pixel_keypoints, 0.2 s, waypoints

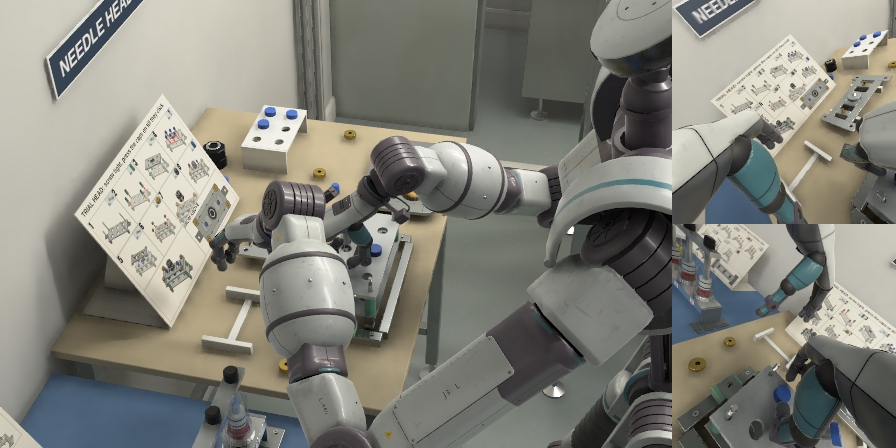R 1 83 1850, 2 76 65, -100 5 -3, 22, tips 24 29 133, 25 88 135, 8 54 93. L -145 90 1753, 2 77 64, 81 36 -47, 119, tips 22 14 152, 30 -130 153, 6 -130 155. Base. Camera 1349, -3 -77 -64

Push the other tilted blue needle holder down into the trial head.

R498480493512551494487552494t500498500i500502500m500500499 L416497500t500500500i500500501m500499500 B500500500
